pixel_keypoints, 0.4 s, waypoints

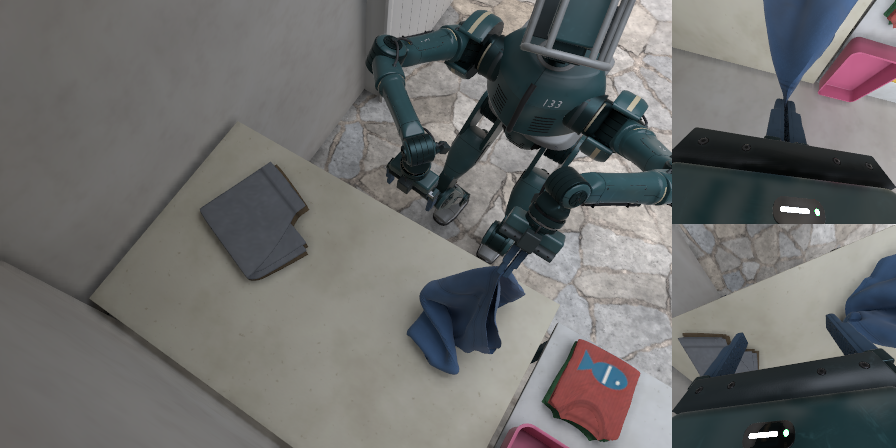R 186 -80 1341, 4 38 92, 76 59 -27, 110. L 343 91 1081, -37 75 54, 81 55 -20, 3. Base. Camera 1498, -4 -38 -92

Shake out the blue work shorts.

R577417500 L711476448671552434664543434
